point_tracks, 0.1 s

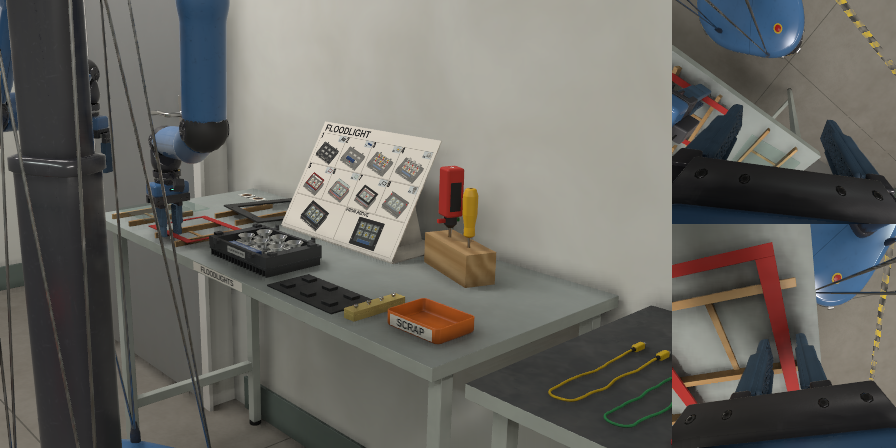R -411 15 2022, 0 97 26, -77 17 -62, 29. L -602 -142 1995, 0 97 26, -94 -9 34, 94. Base. Camera 557, 0 -97 -26
0: (166.5, 181.8, 1.991)
1: (177.9, 227.5, 2.038)
2: (160.1, 230.9, 2.007)
10: (85.2, 116.0, 1.964)
11: (69.5, 163.5, 2.014)
12: (108.5, 166.7, 1.976)
base: (0.000, 0.000, 0.000)

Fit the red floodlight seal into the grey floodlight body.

0: (166.5, 181.7, 1.991)
1: (174.2, 228.1, 2.031)
2: (163.9, 230.1, 2.013)
10: (85.2, 116.0, 1.964)
11: (69.6, 163.5, 2.014)
12: (108.5, 166.7, 1.976)
